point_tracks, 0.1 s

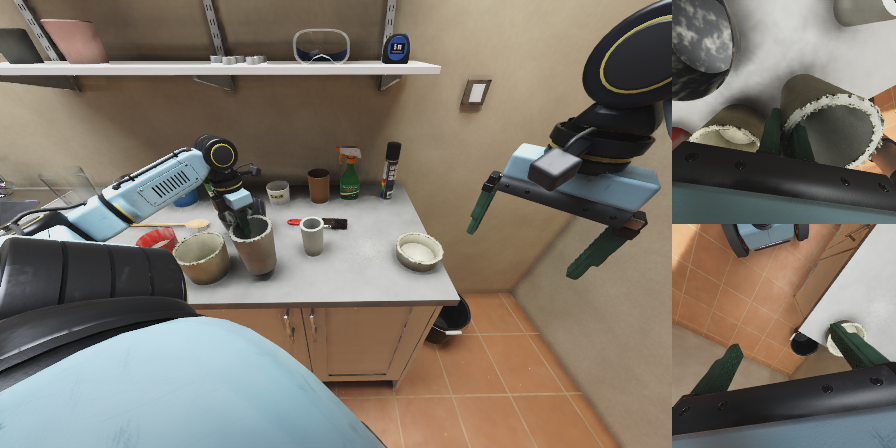R 255 28 309, 0 78 63, -72 -44 54, 110. L -246 14 605, 6 81 59, 72 37 -59, 10. Camera 526, 0 -78 -63
0: (578.9, 160.3, 0.234)
1: (581.4, 269.0, 0.274)
2: (470.2, 222.8, 0.344)
10: (228.8, 188.1, 0.534)
11: (246.4, 230.2, 0.596)
12: (241.1, 225.9, 0.614)

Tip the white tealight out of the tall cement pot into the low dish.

0: (577.1, 163.7, 0.237)
1: (575.4, 272.1, 0.277)
2: (468.2, 223.1, 0.348)
10: (230.8, 187.2, 0.532)
11: (247.7, 229.1, 0.595)
12: (244.0, 226.2, 0.608)
